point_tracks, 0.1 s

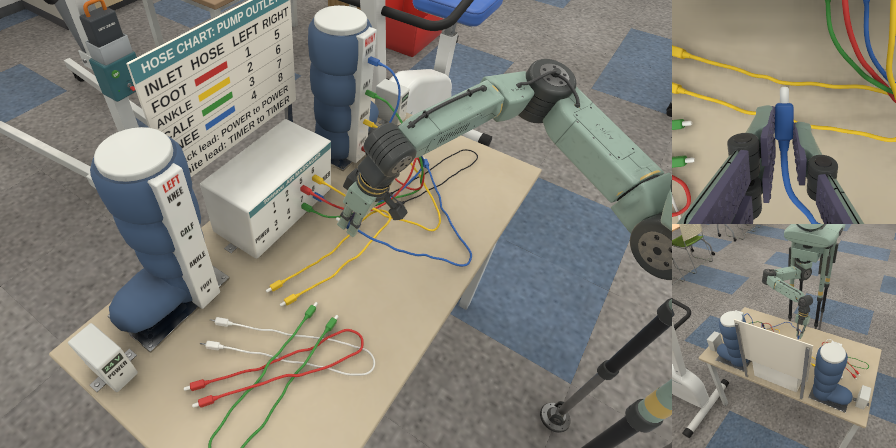R 34 -4 1011, -24 50 83, 59 -61 53, 13. Base. Camera 913, 2 -65 -76
0: (367.2, 189.9, 0.911)
1: (346.3, 226.0, 1.002)
2: (355.1, 216.7, 1.020)
base: (0.000, 0.000, 0.000)

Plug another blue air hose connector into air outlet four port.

0: (348.8, 191.7, 0.951)
1: (330.6, 225.1, 1.044)
2: (337.6, 218.0, 1.058)
